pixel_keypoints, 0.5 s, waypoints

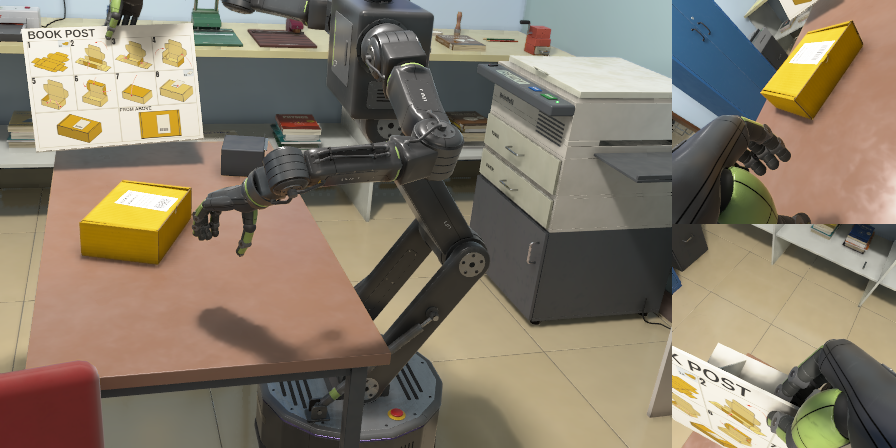R -578 -478 2048, -31 95 -4, -40 -9 91, 0, tips 16 37 123, 21 50 125, 5 49 124, -13 48 121, -27 49 109. L -196 29 1444, -22 85 48, 78 45 -43, 53, tips 15 -13 124, 21 -81 125, 4 -81 125, -12 -82 122, -27 -83 110. Base. Camera 762, 8 -91 -40

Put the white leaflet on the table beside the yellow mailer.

R292146491279209490277210490t503527487i499483492m500495497r501496498l500500500 L401435500406537499375507501t500500500i500500500m500500500r500500500l500500500 B500500500
